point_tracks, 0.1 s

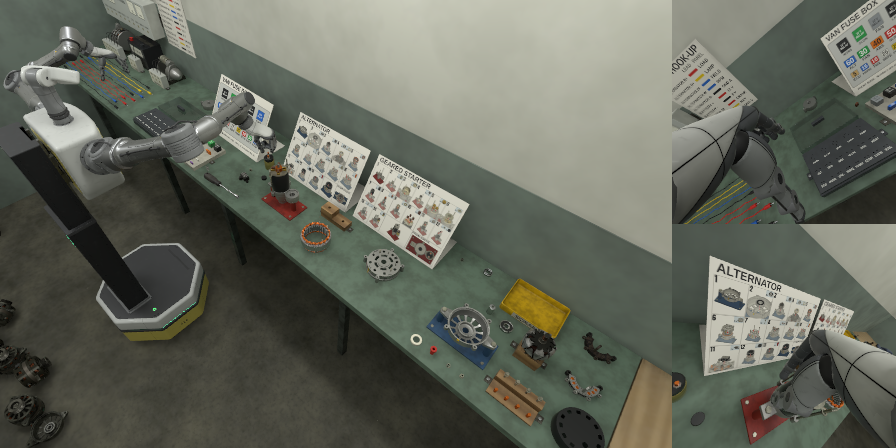R -295 -318 1616, -1 65 76, 100 1 1, 11, tips 15 31 135, 17 70 135, 7 47 81, -11 43 71. L -1102 -747 1881, -1 65 76, -67 56 -49, 104, tips 9 10 133, 25 -112 135, 6 -113 135, -11 -113 131. Base. Camera 1254, 2 -65 -76
0: (262.6, 125.1, 1.525)
1: (262.7, 148.9, 1.616)
2: (270.0, 148.9, 1.617)
3: (0.015, 0.031, 0.135)
4: (0.017, 0.070, 0.135)
5: (0.007, 0.047, 0.081)
6: (-0.011, 0.043, 0.071)
10: (103.3, 49.2, 1.790)
11: (102.2, 77.9, 1.851)
12: (125.9, 68.9, 1.912)
13: (0.009, 0.010, 0.133)
14: (0.025, -0.112, 0.135)
15: (0.006, -0.113, 0.135)
16: (-0.011, -0.113, 0.131)
base: (0.000, 0.000, 0.000)

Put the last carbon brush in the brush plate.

0: (262.9, 125.4, 1.525)
1: (262.9, 149.1, 1.616)
2: (270.2, 149.2, 1.617)
4: (0.016, 0.070, 0.136)
5: (0.006, 0.047, 0.080)
10: (103.4, 49.2, 1.790)
11: (102.3, 77.9, 1.850)
12: (126.0, 68.9, 1.911)
base: (0.000, 0.004, 0.000)
